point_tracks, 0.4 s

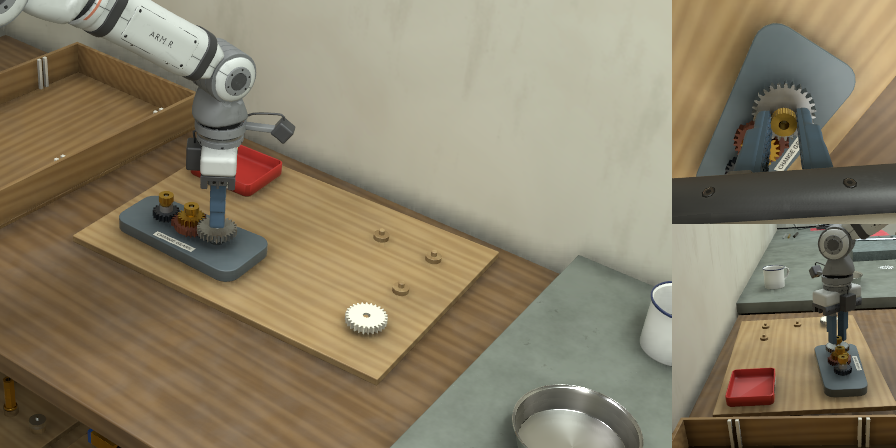R -168 -15 1593, -9 84 54, 5 55 -84, 21. Base. Camera 948, 9 -84 -54
0: (219.1, 138.4, 1.528)
1: (217.1, 204.9, 1.610)
2: (216.0, 220.3, 1.576)
base: (0.000, 0.000, 0.000)

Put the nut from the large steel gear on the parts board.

0: (219.2, 138.7, 1.529)
1: (216.0, 202.3, 1.617)
2: (217.5, 223.5, 1.570)
